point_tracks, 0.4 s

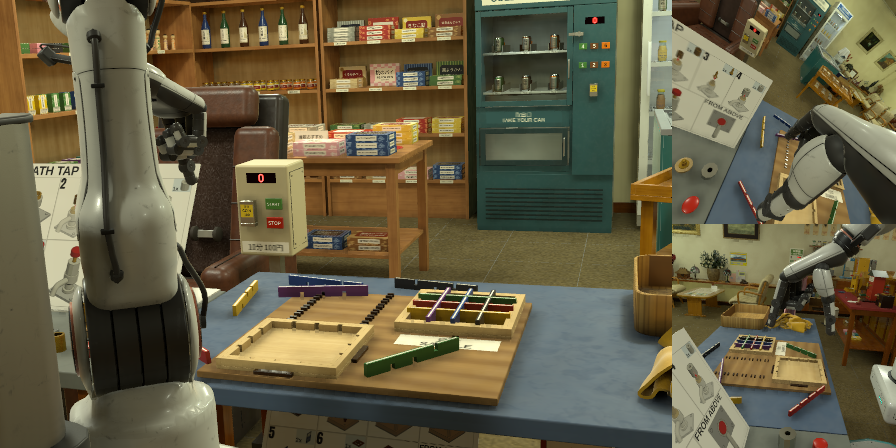R -278 -70 1316, 6 98 21, 51 -21 83, 89, tips 22 -10 176, 22 137 180, 9 62 106, -14 57 94, -30 56 85. Base. Camera 464, -5 -98 -21
0: (153.6, 103.5, 1.291)
1: (137.0, 184.7, 1.271)
2: (183.7, 173.7, 1.361)
3: (0.022, -0.010, 0.176)
4: (0.022, 0.137, 0.180)
5: (0.009, 0.062, 0.106)
6: (-0.014, 0.057, 0.094)
7: (-0.030, 0.056, 0.085)
base: (0.000, 0.000, 0.000)

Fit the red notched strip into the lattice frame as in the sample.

0: (162.5, 136.7, 1.265)
1: (152.0, 218.5, 1.262)
2: (196.5, 207.4, 1.315)
3: (0.022, 0.011, 0.177)
4: (0.022, 0.121, 0.178)
6: (-0.014, 0.057, 0.095)
